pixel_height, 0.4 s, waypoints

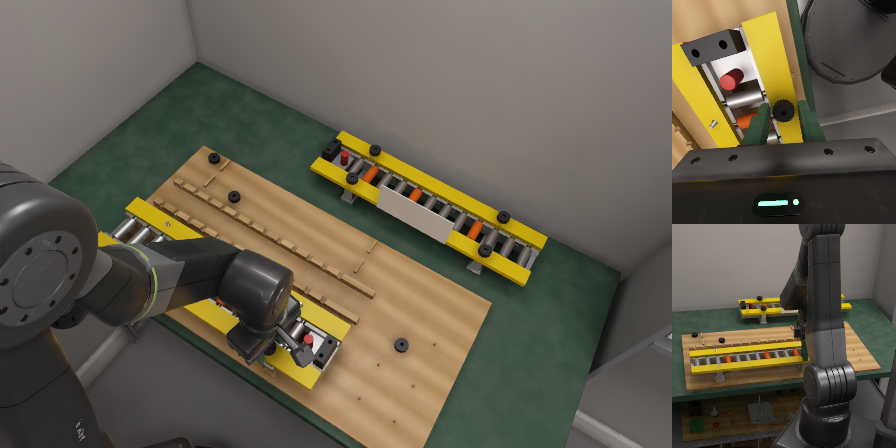R -60 818 285, 0 100 0, -66 0 -75, 33. Base. Camera 905, 5 84 54, 100 -6 0

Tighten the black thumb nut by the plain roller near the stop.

R267345087500403500500 B500500500
